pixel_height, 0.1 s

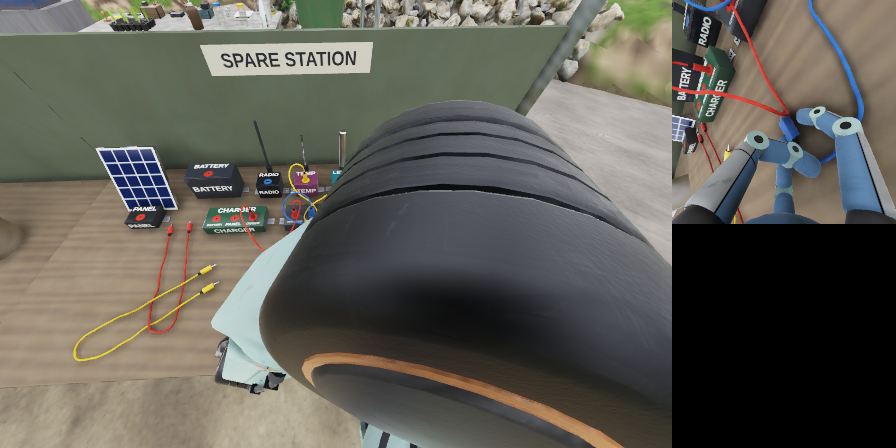R -166 559 211, -15 68 71, 13 73 -67, 37, tips 0 28 102, 21 13 147, -23 13 146. Base. Head -3 54. Camera 582, 0 81 58, 100 0 0

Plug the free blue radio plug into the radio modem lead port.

R271283019500500500501i500500500m500500500 B500500500 E500499
